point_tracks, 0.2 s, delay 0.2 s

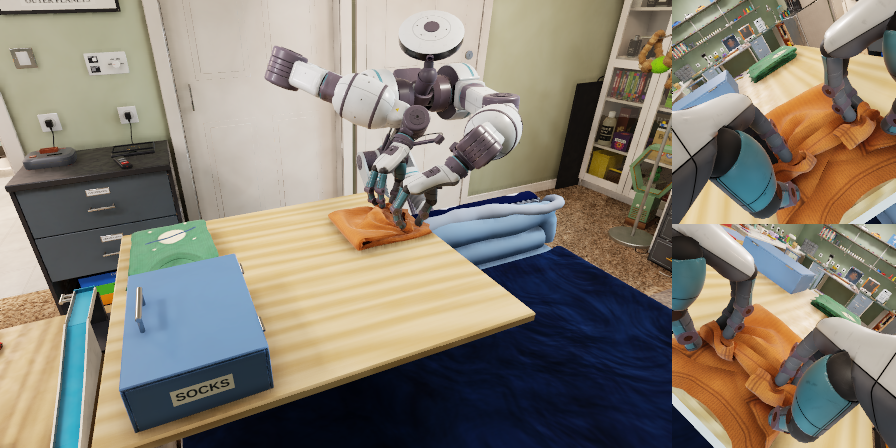R 148 -70 1220, -5 95 31, -78 15 -61, 30, tips 21 32 153, 31 82 155, 6 84 155. L 199 -12 1106, -16 86 49, 96 2 28, 31, tips 22 -32 153, 30 -82 155, 6 -86 155. Base. Camera 1407, -2 -89 -46
0: (389.0, 158.9, 1.183)
1: (391.0, 198.4, 1.235)
2: (379.1, 200.4, 1.204)
3: (0.021, 0.032, 0.153)
4: (0.031, 0.082, 0.155)
5: (0.006, 0.084, 0.155)
10: (421.1, 177.7, 1.048)
11: (417.9, 218.8, 1.114)
12: (400.5, 218.4, 1.099)
13: (0.022, -0.032, 0.153)
14: (0.030, -0.082, 0.155)
15: (0.006, -0.086, 0.155)
base: (0.000, 0.000, 0.000)

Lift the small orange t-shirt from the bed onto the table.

0: (389.3, 158.7, 1.182)
1: (394.6, 197.2, 1.243)
2: (378.7, 200.9, 1.203)
3: (0.021, 0.024, 0.153)
4: (0.030, 0.092, 0.154)
5: (0.006, 0.092, 0.155)
10: (420.8, 177.5, 1.048)
11: (422.7, 218.0, 1.117)
12: (399.8, 218.7, 1.099)
13: (0.022, -0.024, 0.153)
14: (0.029, -0.092, 0.155)
15: (0.006, -0.092, 0.155)
